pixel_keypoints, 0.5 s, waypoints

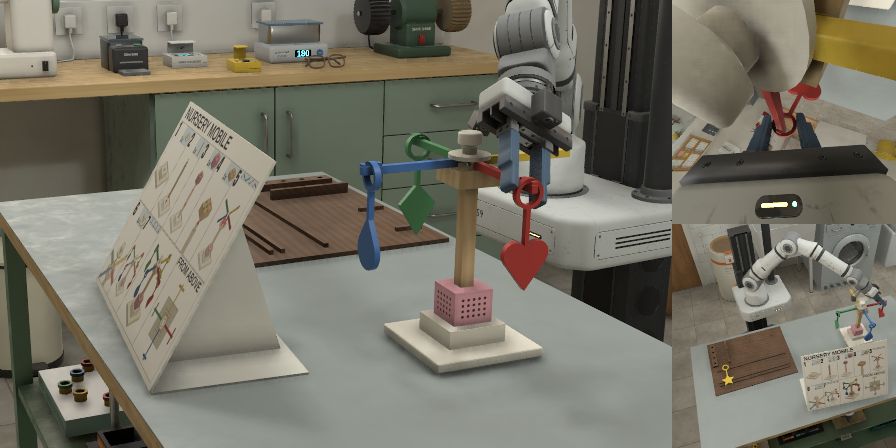R 212 -40 1260, -11 84 -53, 79 40 47, 35. Base. Camera 1338, 1 -96 -27

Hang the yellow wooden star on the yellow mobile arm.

R687315503664419500706455505 B500500500
